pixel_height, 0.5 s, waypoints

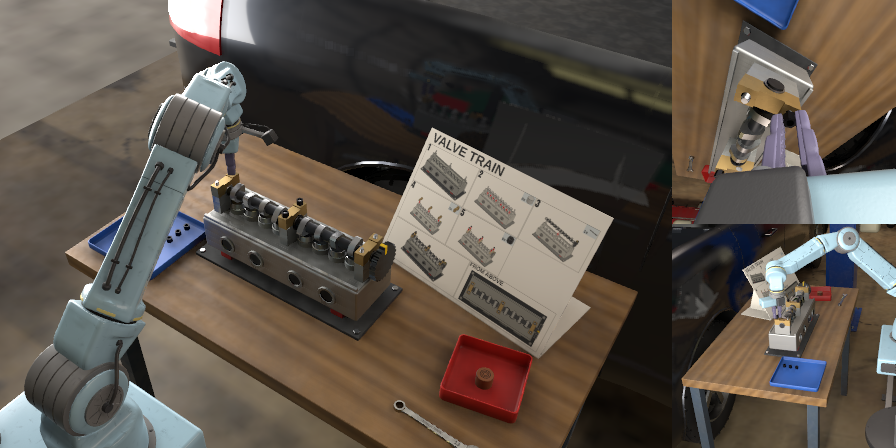R -226 836 1187, 1 100 0, -8 0 100, 12. Base. Camera 1030, 0 64 77, 100 0 0

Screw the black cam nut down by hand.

R228167193501618500488 B500501500
